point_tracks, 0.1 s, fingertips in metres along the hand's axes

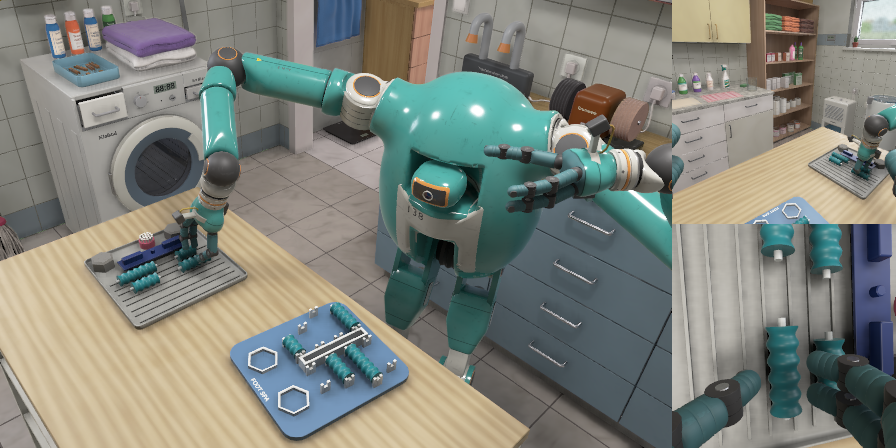R -317 59 1316, -37 73 58, -62 -66 43, 29, tips 0 -24 145, 12 23 147, -12 22 147. L 242 -73 832, -100 2 3, 1 -53 84, 126, tips 0 75 145, 12 -74 147, -12 -74 147. Base. Camera 855, 3 -83 -56
0: (207.8, 209.8, 1.246)
1: (200.7, 256.5, 1.305)
2: (189.5, 241.9, 1.326)
3 thumb: (0.000, -0.024, 0.145)
4 index: (0.012, 0.023, 0.147)
5 middle: (-0.012, 0.022, 0.147)
10: (589.1, 169.9, 0.828)
11: (493.1, 150.3, 0.893)
12: (516.9, 197.6, 0.770)
13 thumb: (0.000, 0.075, 0.145)
14 index: (0.012, -0.074, 0.147)
15 middle: (-0.012, -0.074, 0.147)
base: (0.000, 0.000, 0.000)

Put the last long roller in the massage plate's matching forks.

0: (207.4, 212.9, 1.253)
1: (200.4, 259.2, 1.312)
2: (189.3, 244.7, 1.333)
3 thumb: (0.000, -0.023, 0.145)
4 index: (0.012, 0.022, 0.147)
10: (589.3, 170.2, 0.828)
11: (493.3, 150.5, 0.893)
12: (517.1, 197.9, 0.770)
